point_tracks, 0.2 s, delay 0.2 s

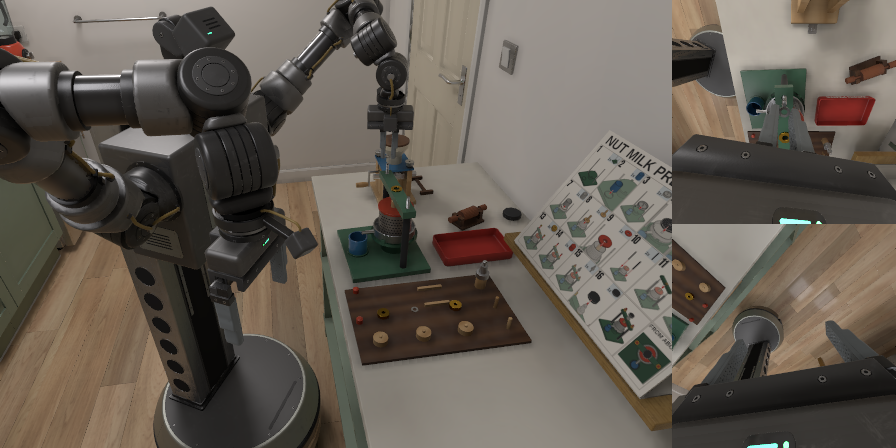R -103 104 602, 2 83 56, -37 53 -76, 110. L 135 -183 1170, 2 82 57, 100 3 -8, 15. Base. Camera 768, -2 -83 -56
0: (245.7, 227.3, 0.535)
1: (279.9, 271.4, 0.652)
2: (231.0, 336.7, 0.553)
10: (389.6, 106.9, 1.102)
11: (394.1, 152.1, 1.168)
12: (380.4, 151.8, 1.171)
base: (0.000, 0.000, 0.000)

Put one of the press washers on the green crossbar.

0: (245.8, 227.4, 0.535)
1: (279.9, 271.5, 0.652)
2: (231.1, 336.7, 0.553)
10: (389.6, 110.4, 1.107)
11: (393.4, 155.1, 1.174)
12: (381.2, 154.9, 1.177)
